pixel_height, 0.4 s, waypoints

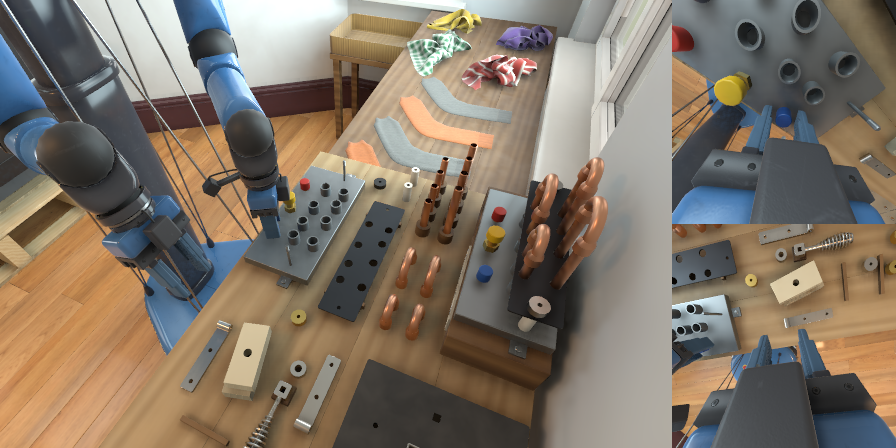R -238 480 320, 34 93 -16, -42 0 -91, 40. L -150 585 513, 1 100 0, 10 0 -100, 34. Base. Camera 628, -3 75 66, 100 3 0

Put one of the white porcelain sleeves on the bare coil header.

R189275148 L277206090499506497506 B500500500
